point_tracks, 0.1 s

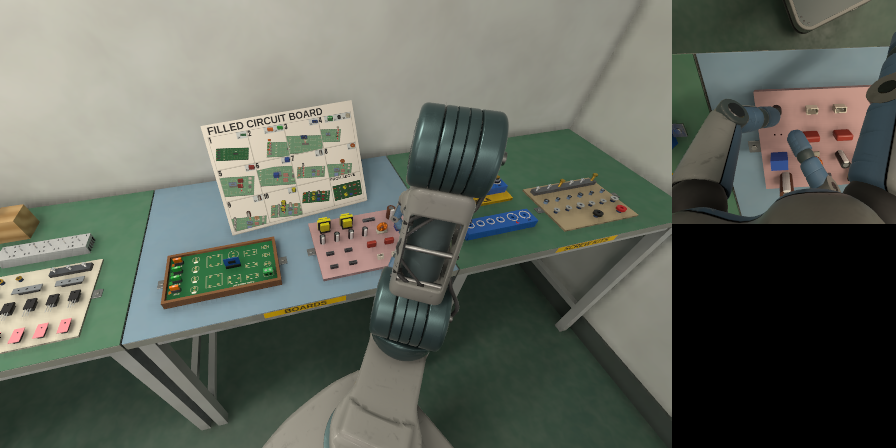R 196 34 818, -3 73 69, -84 -39 37, 19, tips 0 -19 158, 124 0 139, 0 19 157, -124 0 138. Base. Head -37 45. Camera 1436, 0 -70 -71
0: (422.3, 199.9, 0.736)
1: (419.1, 239.5, 0.811)
2: (404.9, 233.3, 0.826)
3: (0.000, -0.019, 0.158)
4: (0.124, 0.000, 0.139)
5: (0.000, 0.019, 0.157)
6: (-0.124, 0.000, 0.138)
base: (0.000, 0.000, 0.000)
head: (-0.644, 0.793)

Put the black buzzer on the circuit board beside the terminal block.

0: (423.2, 205.7, 0.750)
1: (420.9, 243.7, 0.827)
2: (406.6, 237.9, 0.840)
4: (0.124, 0.000, 0.138)
head: (-0.642, 0.793)
